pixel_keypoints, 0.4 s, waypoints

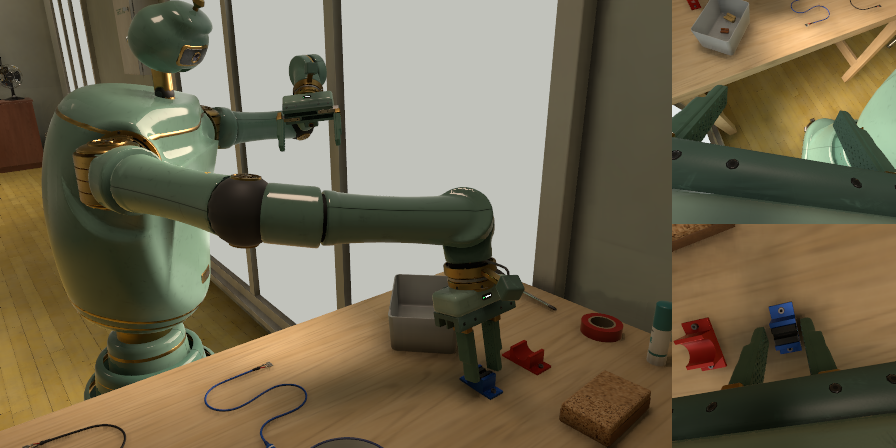R 205 199 730, 16 98 14, -83 21 -52, 34. L -57 -177 1121, 5 86 -50, -99 10 7, 110. Camera 468, -4 -94 -33

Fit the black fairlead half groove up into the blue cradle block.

R635580493659693495632713496 L472314500
